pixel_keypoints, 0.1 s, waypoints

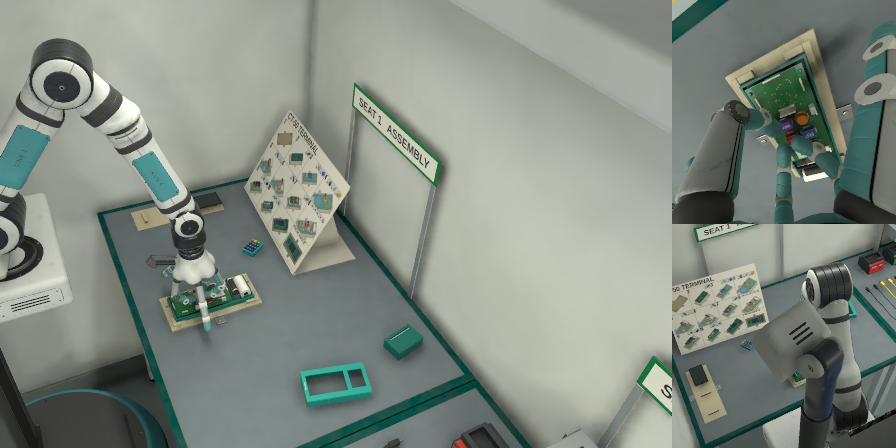R -340 183 1518, -2 78 62, 78 -37 49, 18, tips 0 -17 133, 113 -36 129, 10 14 133, -10 13 132, -110 -36 132. Base. Camera 1182, 7 -77 -64

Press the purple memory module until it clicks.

R357554500357613500370603500t500500499i500500500m500499499r500500500l497499497 B500500500
